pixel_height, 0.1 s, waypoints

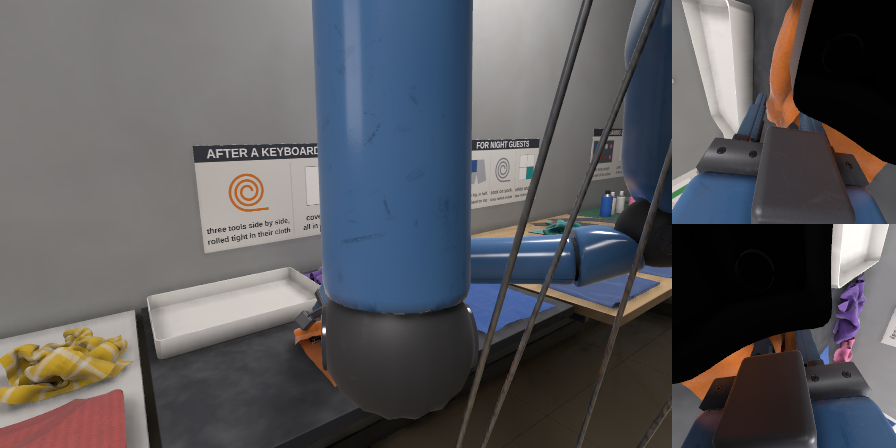R 66 349 720, -36 72 60, -37 -70 61, 33. L -39 346 661, -36 71 60, 36 70 -61, 49. Base. Camera 388, -1 20 98, 100 4 0

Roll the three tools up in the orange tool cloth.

R371313041506500503497 L322327043505500503500 B500500500
